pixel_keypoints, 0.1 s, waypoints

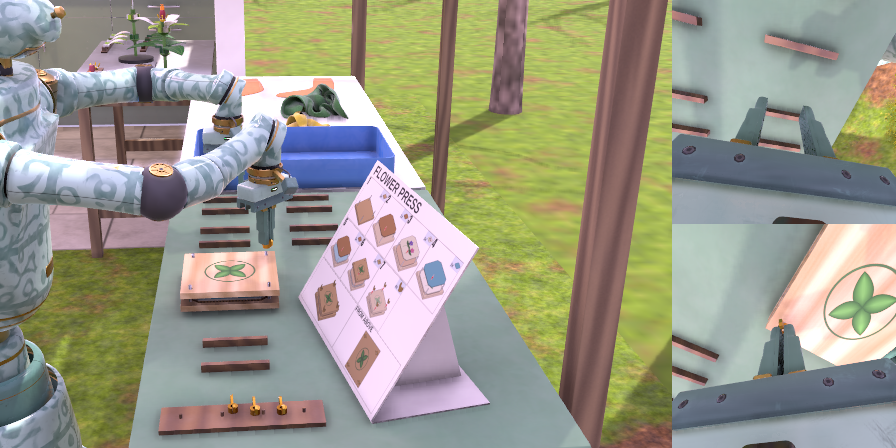R -139 26 1708, -1 93 37, -62 28 -73, 3. L -242 -98 1959, -1 93 36, -99 3 -10, 39. Base. Camera 735, 2 -93 -37

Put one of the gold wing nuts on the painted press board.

R429441503432524501427528504 L392358500381435500407434500 B500500500
